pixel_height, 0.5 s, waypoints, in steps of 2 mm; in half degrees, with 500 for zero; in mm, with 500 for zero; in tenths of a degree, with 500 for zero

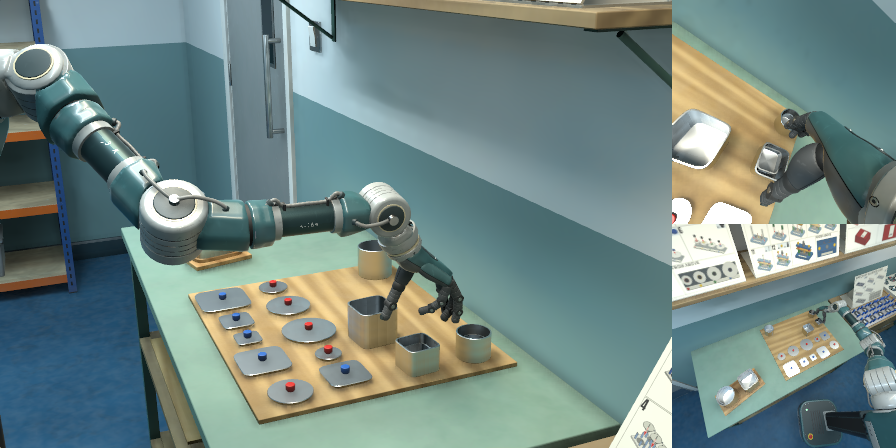R 127 580 1260, -15 99 5, 92 13 36, 96, tips 15 -12 123, 21 106 124, 4 95 126, -13 106 122, -18 35 97. Base. Camera 1510, -1 32 95, 100 2 0

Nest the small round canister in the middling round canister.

R440305461497551498500t500500500i500500500m500500500r500500500l503493490 B500500500
